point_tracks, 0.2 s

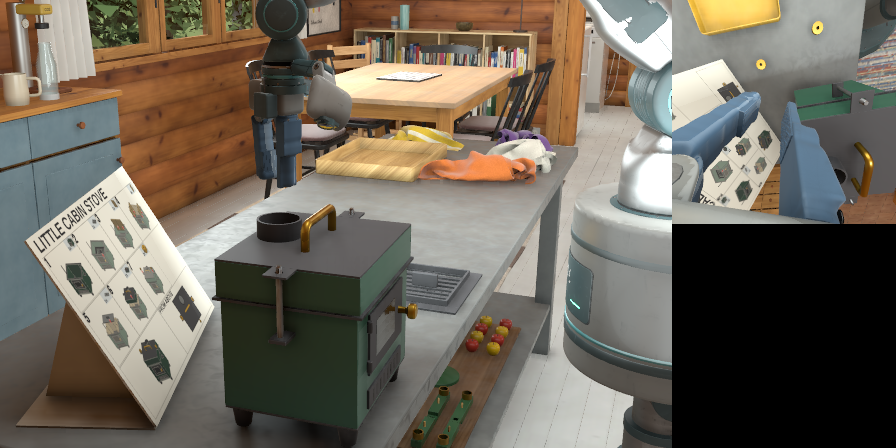R -80 -70 1301, -1 96 29, 67 22 -71, 30. Base. Camera 590, 0 -96 -29
0: (282.4, 99.8, 1.266)
1: (273.2, 174.5, 1.319)
2: (293.8, 180.5, 1.283)
base: (0.000, 0.000, 0.000)

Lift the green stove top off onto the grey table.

0: (286.2, 77.5, 1.221)
1: (285.3, 155.2, 1.279)
2: (290.5, 162.2, 1.232)
